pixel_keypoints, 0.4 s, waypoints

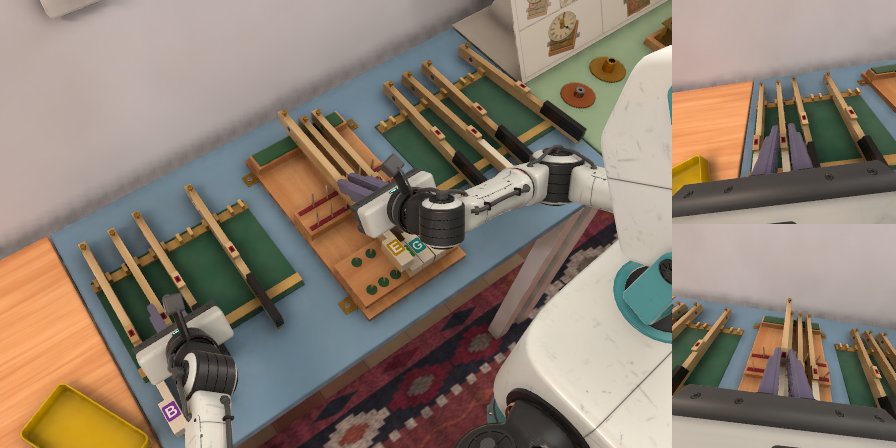R 24 -70 1077, -47 -26 84, 82 -49 31, 12. L -280 136 1005, -46 -22 86, 81 -49 30, 17. Base. Camera 1870, 0 -53 -85

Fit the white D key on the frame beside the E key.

R549465503508445505518437502 L345666502340612504313637500 B500500500
